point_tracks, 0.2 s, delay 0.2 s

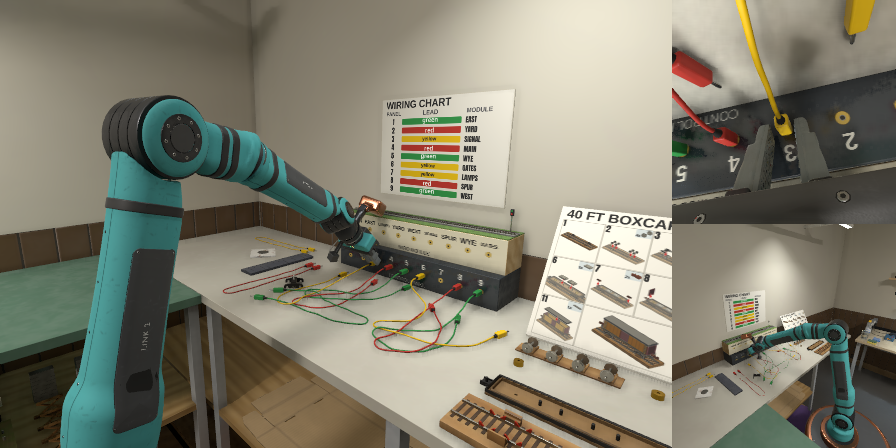R 113 109 1201, 51 59 63, -69 -15 70, 21. Camera 417, 0 -98 -21
0: (353.1, 236.2, 1.126)
1: (377.0, 260.0, 1.187)
2: (366.8, 257.1, 1.215)

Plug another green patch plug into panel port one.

0: (347.6, 232.6, 1.104)
1: (371.2, 256.5, 1.170)
2: (360.6, 253.7, 1.197)
